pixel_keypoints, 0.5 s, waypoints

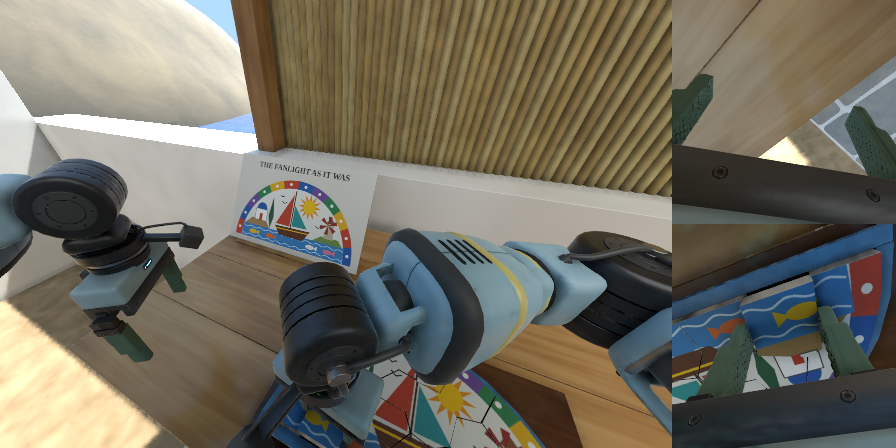R -10 252 297, 0 84 55, -86 -28 42, 54. L -277 145 357, 0 84 55, 16 54 -83, 110. Base. Camera 428, 0 -84 -55

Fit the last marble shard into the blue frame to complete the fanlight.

R490722518507803533476767497 L287550500 B500500500
